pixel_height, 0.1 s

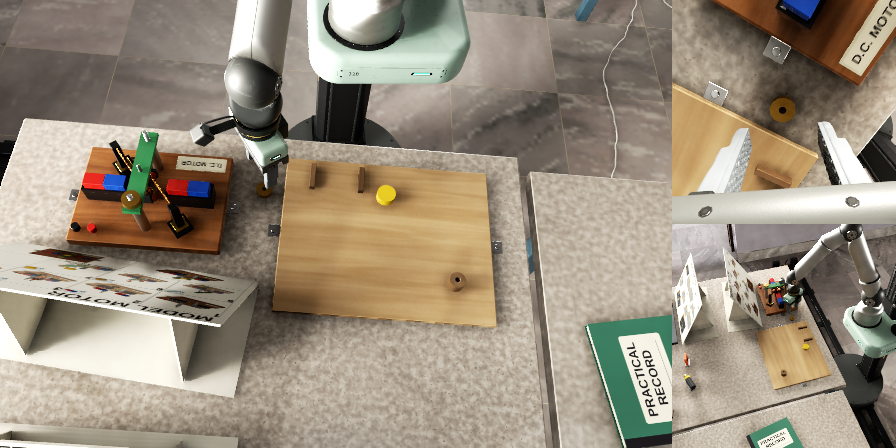R -73 844 515, 0 100 0, -51 0 86, 55. Base. Camera 923, 6 90 44, 100 -6 0

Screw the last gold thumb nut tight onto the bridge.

R261166077500500500500 B500500500
